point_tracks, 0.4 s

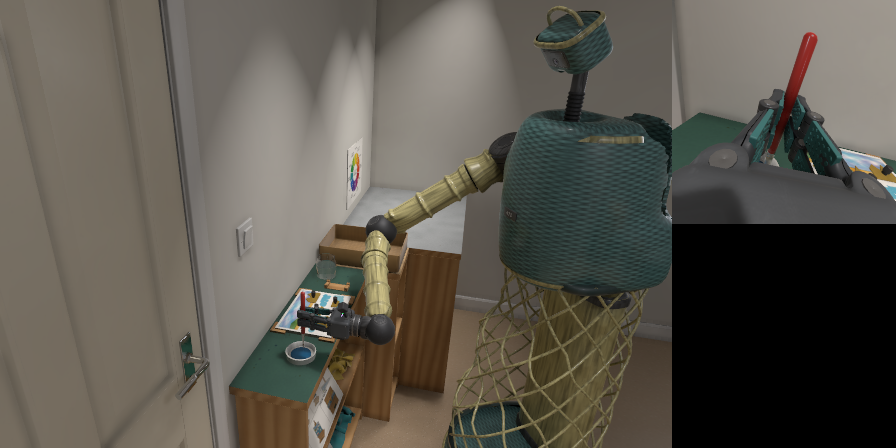R -95 278 1431, -96 -11 25, 27 -37 89, 12. Camera 944, 1 -92 -38
0: (341.9, 322.2, 1.402)
1: (301.5, 318.5, 1.417)
2: (305.1, 312.7, 1.446)

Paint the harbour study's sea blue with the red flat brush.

0: (342.8, 315.0, 1.397)
1: (302.9, 310.4, 1.418)
2: (305.2, 306.7, 1.436)
